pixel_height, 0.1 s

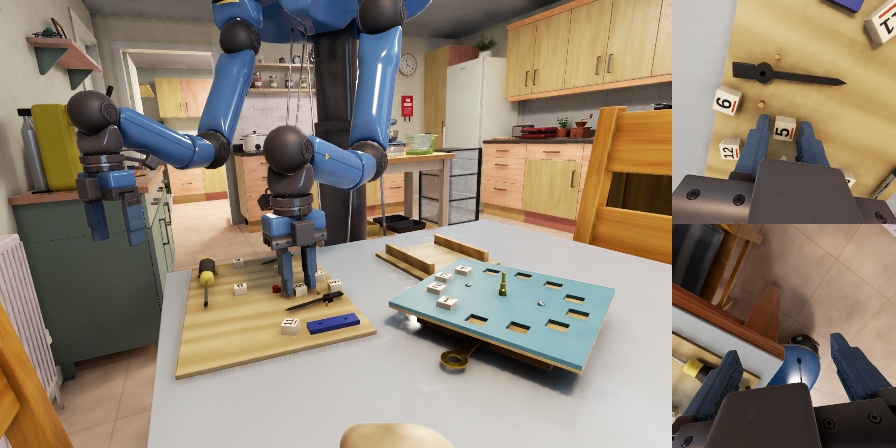R -420 164 651, 0 100 0, -91 0 42, 94. L -75 239 568, 1 100 0, -88 0 -48, 31. Base. Camera 267, -1 24 97, 100 5 0

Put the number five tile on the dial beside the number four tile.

R117235103 L298282028500500500469 B500500500
